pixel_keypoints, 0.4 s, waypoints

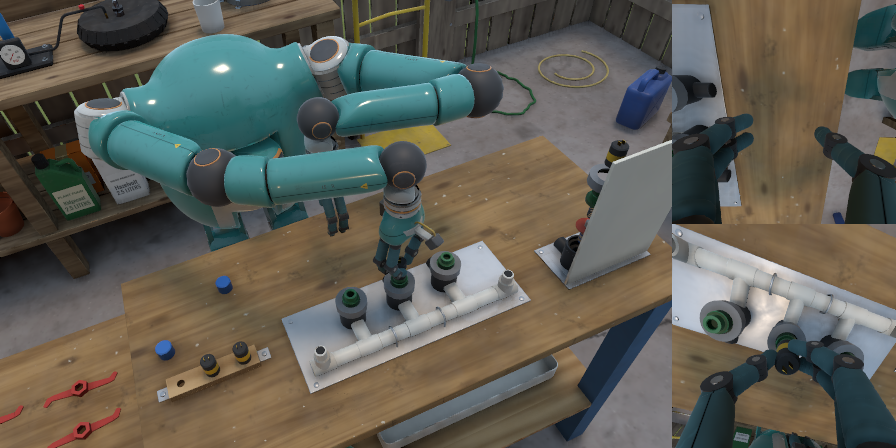R 121 71 945, 9 68 73, -72 55 -42, 14, tips 0 -15 145, 12 12 145, -12 20 147. L -13 -21 1050, 7 67 74, -34 -68 65, 67, tips 0 43 145, 12 -42 147, -12 -42 147. Base. Camera 1725, -9 -67 -73

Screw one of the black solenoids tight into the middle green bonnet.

R563486501570545502556563500t500498500i500502500m500502500 L487416501488469492497497509t500485500i500515500m500515500 B500500500
